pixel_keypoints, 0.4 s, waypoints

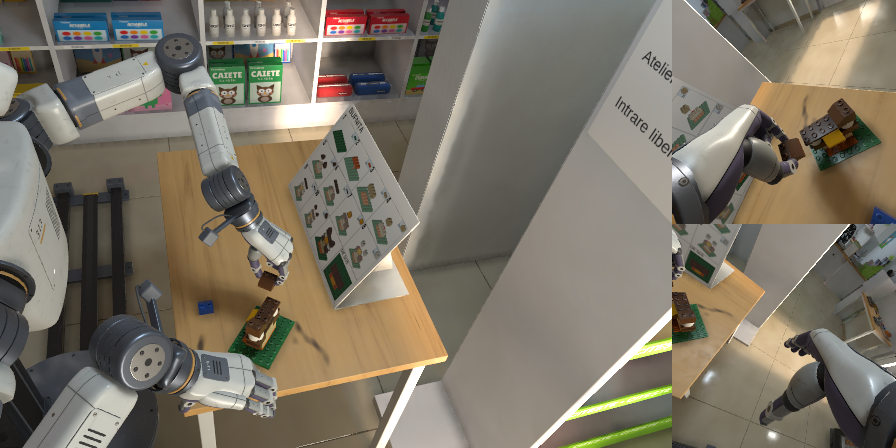R -161 256 794, -12 68 72, 96 -10 26, 96, tips 15 -12 123, 21 106 124, 4 106 125, -13 107 122, -28 104 102. L -139 111 1131, -13 68 72, -93 -34 16, 15, tips 15 -25 124, 16 -66 125, 6 -45 63, -10 -42 56, -22 -42 51. Base. Camera 1035, 12 -68 -72

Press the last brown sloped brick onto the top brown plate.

R388696500t500500500 L438548481432601481441606483t502479494i503520494m500500500r499500501l500500500 B500500500
